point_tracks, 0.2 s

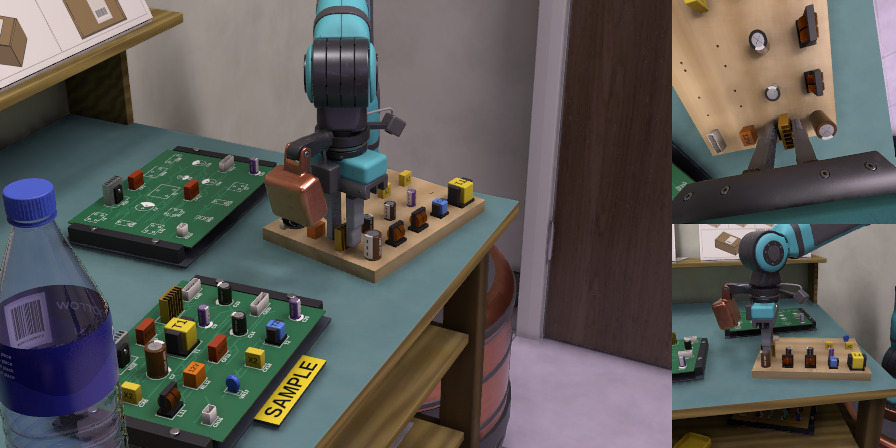R 11 11 1484, 2 88 47, 77 28 -57, 22. Camera 1582, -2 -89 -46
0: (341.6, 148.8, 1.427)
1: (330.7, 227.1, 1.496)
2: (355.6, 236.4, 1.471)

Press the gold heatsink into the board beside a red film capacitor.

0: (341.6, 151.1, 1.430)
1: (330.7, 229.2, 1.498)
2: (355.5, 238.5, 1.473)
